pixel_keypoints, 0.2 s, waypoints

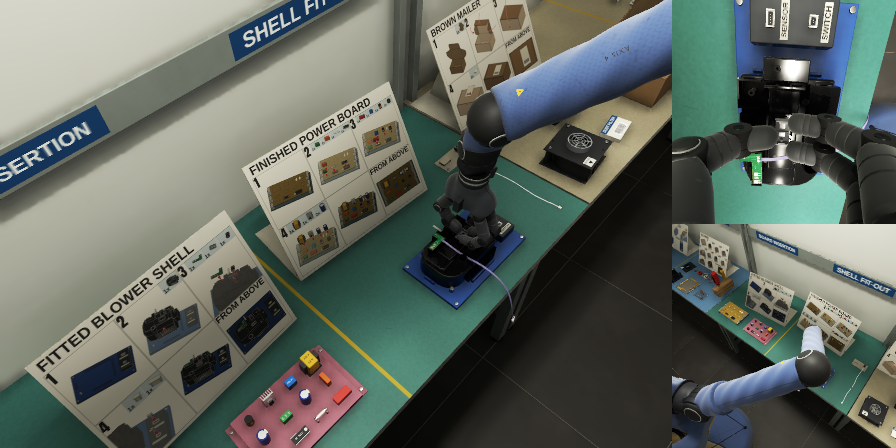R 283 23 1139, 8 62 78, 70 53 -49, 8, tips 0 -18 159, 15 13 161, -15 13 161. Base. Camera 1804, -7 -63 -78

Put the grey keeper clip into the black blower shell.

R631465506621514504628522507t500517488i500487493m500488494 B500500500
